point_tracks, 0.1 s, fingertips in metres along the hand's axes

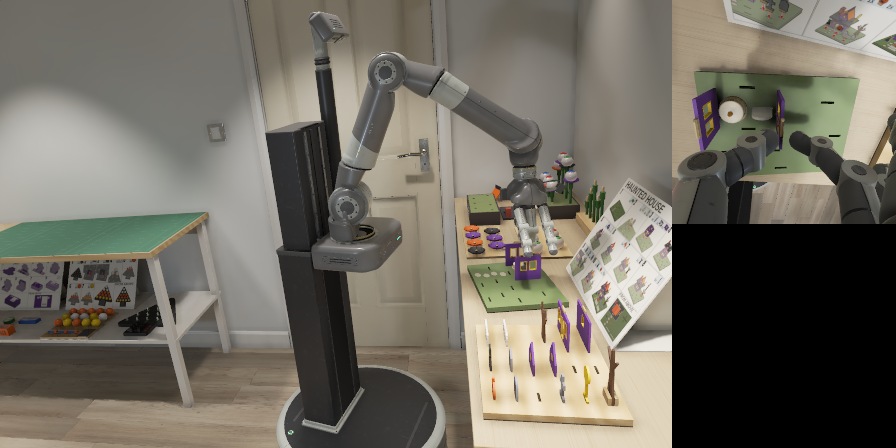R 519 48 1338, 11 98 19, -8 20 -98, 10, tips 0 -18 175, 30 110 168, 0 16 178, -30 111 168. Base. Camera 649, -12 -94 -31
0: (524.6, 197.1, 1.315)
1: (524.7, 239.4, 1.353)
2: (528.1, 242.0, 1.323)
3 thumb: (0.000, -0.018, 0.175)
4 index: (0.030, 0.110, 0.168)
5 middle: (0.000, 0.016, 0.178)
6 ring: (-0.030, 0.111, 0.168)
base: (0.000, 0.000, 0.000)

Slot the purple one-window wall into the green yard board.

0: (525.0, 193.9, 1.313)
1: (524.8, 236.3, 1.351)
2: (528.4, 239.0, 1.320)
3 thumb: (0.000, -0.019, 0.176)
4 index: (0.030, 0.123, 0.159)
6 ring: (-0.030, 0.123, 0.158)
